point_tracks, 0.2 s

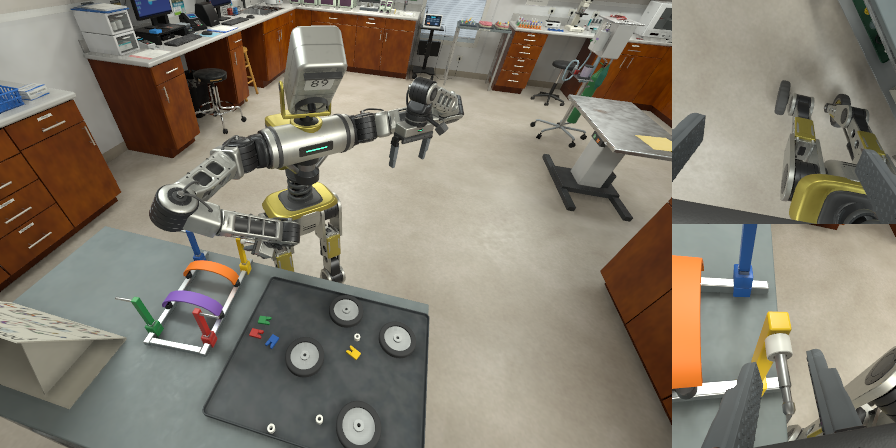R -276 58 995, -70 15 69, 18 -91 38, 34. L 225 -205 976, -5 74 67, -86 31 -40, 110. Base. Camera 883, 5 -74 -67
0: (270.0, 236.6, 0.912)
1: (246.7, 249.0, 0.985)
2: (251.5, 233.5, 1.005)
10: (414.9, 121.4, 0.895)
11: (390.1, 162.6, 0.950)
12: (422.1, 153.5, 1.002)
base: (0.000, 0.000, 0.000)

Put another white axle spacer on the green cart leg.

0: (270.8, 236.6, 0.908)
1: (247.3, 249.0, 0.981)
2: (252.1, 233.4, 1.001)
10: (415.0, 121.4, 0.895)
11: (390.1, 162.7, 0.950)
12: (422.1, 153.5, 1.002)
